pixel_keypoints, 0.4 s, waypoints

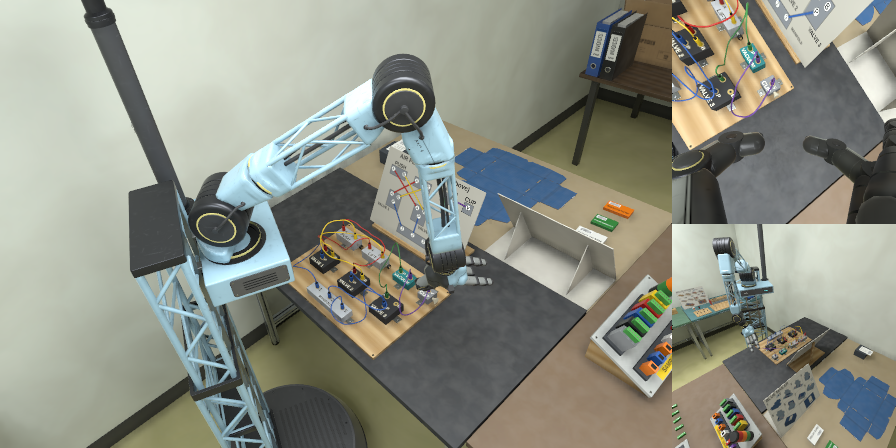R 328 177 1482, 19 37 91, 97 -24 -10, 45, tips 0 -35 158, 30 125 157, 0 33 160, -30 125 157. Camera 1393, -11 -75 -66

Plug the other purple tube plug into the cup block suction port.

R616583469597614462624611465t500500500i500500500m500501500r500499500
